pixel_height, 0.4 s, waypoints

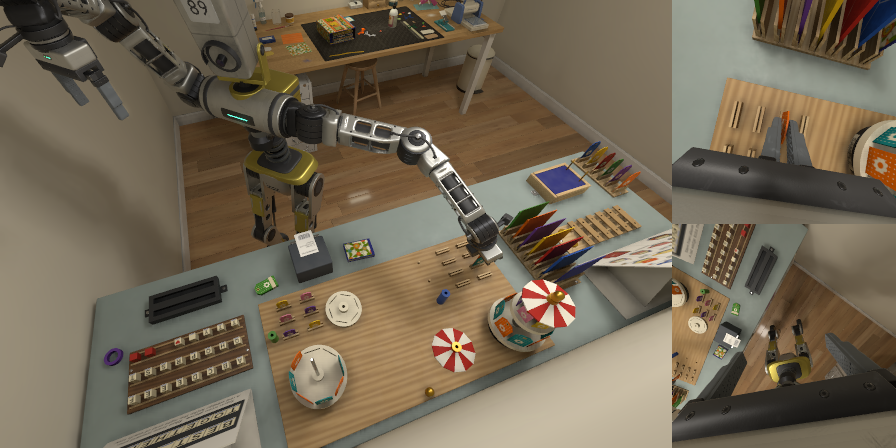R -492 356 556, 0 100 0, -90 0 44, 110. L 446 835 464, 40 90 14, 33 0 -94, 9. Base. Camera 921, -2 82 58, 100 2 0

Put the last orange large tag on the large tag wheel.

R099104566 L485251100500500499501 B501500500
